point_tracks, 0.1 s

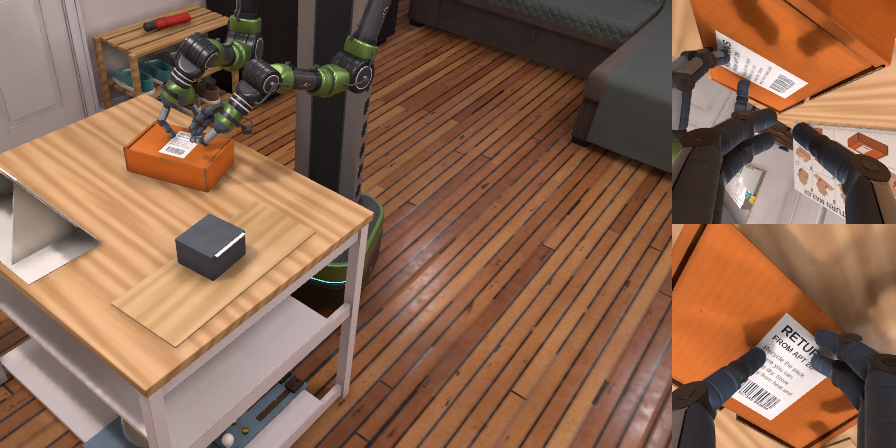R -428 -257 1793, -6 78 63, 89 -24 39, 40, tips 0 -24 145, 12 35 148, -12 31 148. L -364 -235 1687, -80 32 51, -2 83 -55, 14, tips 0 16 146, 12 -14 146, -12 -15 147. Base. Camera 1051, 6 -78 -63
0: (176.4, 91.1, 1.717)
1: (169.5, 132.3, 1.781)
2: (190.8, 128.3, 1.805)
3: (0.000, -0.024, 0.145)
4: (0.012, 0.035, 0.148)
5: (-0.012, 0.031, 0.148)
10: (228.1, 114.1, 1.625)
11: (194.3, 137.7, 1.677)
12: (196.1, 127.9, 1.696)
13: (0.000, 0.016, 0.146)
14: (0.012, -0.014, 0.146)
15: (-0.012, -0.015, 0.147)
base: (0.000, 0.000, 0.000)

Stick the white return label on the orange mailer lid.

0: (177.9, 93.2, 1.723)
1: (172.4, 133.8, 1.788)
2: (190.8, 130.5, 1.808)
4: (0.012, 0.025, 0.147)
5: (-0.012, 0.023, 0.147)
10: (240.7, 101.7, 1.594)
11: (205.9, 126.1, 1.647)
12: (207.7, 116.1, 1.665)
14: (0.012, -0.015, 0.146)
15: (-0.012, -0.014, 0.147)
